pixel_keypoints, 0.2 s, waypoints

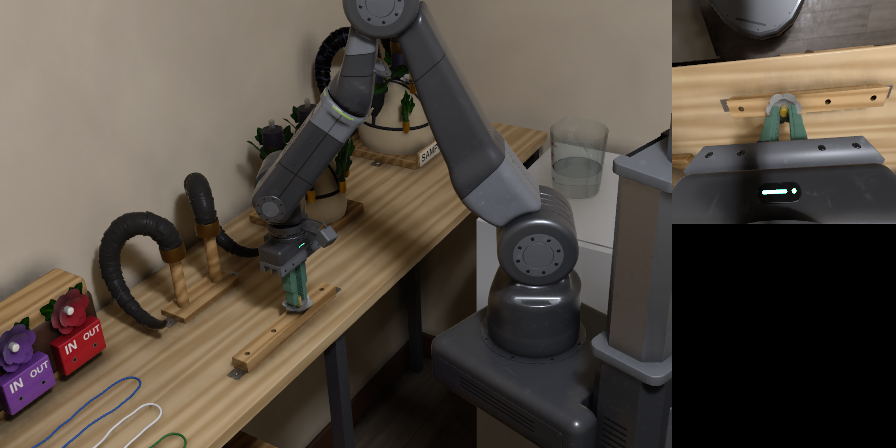R -68 121 1571, 8 86 50, -57 45 -69, 13. Base. Camera 1796, -8 -86 -50

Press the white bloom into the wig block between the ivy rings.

R452514500464597499455610501 B500500500
